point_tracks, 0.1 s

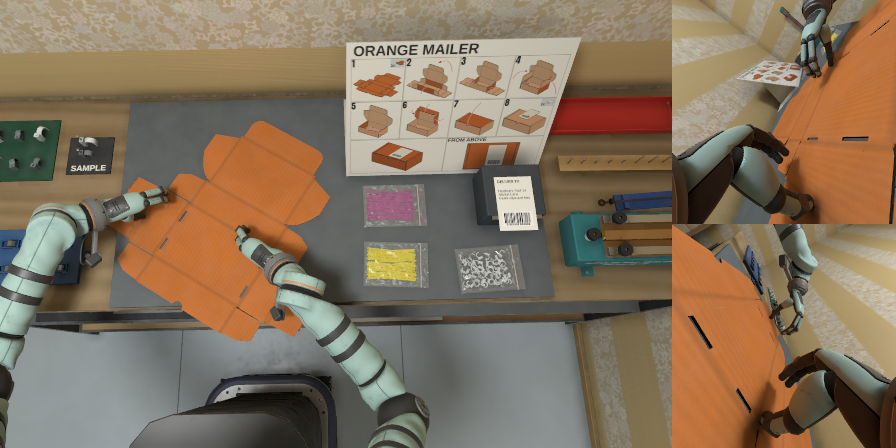R -164 38 1005, -9 -23 97, -81 -55 -21, 44, tips 13 13 104, 18 69 106, 4 69 105. L -387 -37 1024, 21 -2 98, -83 53 19, 52, tips 14 -5 104, 18 -70 105, 4 -69 105. Base. Camera 1808, 0 -28 -96
0: (252.2, 258.6, 0.888)
1: (269.1, 249.6, 1.011)
2: (243.4, 233.0, 0.998)
3: (0.013, 0.013, 0.104)
4: (0.018, 0.069, 0.106)
5: (0.004, 0.069, 0.105)
10: (115.6, 204.5, 0.907)
11: (140.0, 214.8, 1.031)
12: (165.7, 196.5, 1.017)
13: (0.014, -0.005, 0.104)
14: (0.018, -0.070, 0.105)
15: (0.004, -0.069, 0.105)
base: (0.000, 0.000, 0.000)

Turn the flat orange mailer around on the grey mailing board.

0: (247.1, 270.3, 0.887)
1: (268.0, 262.7, 1.012)
2: (235.4, 241.6, 0.995)
3: (0.022, -0.005, 0.103)
5: (0.004, 0.070, 0.105)
10: (121.8, 194.9, 0.921)
11: (144.4, 206.3, 1.046)
12: (172.0, 186.7, 1.031)
13: (0.004, 0.002, 0.103)
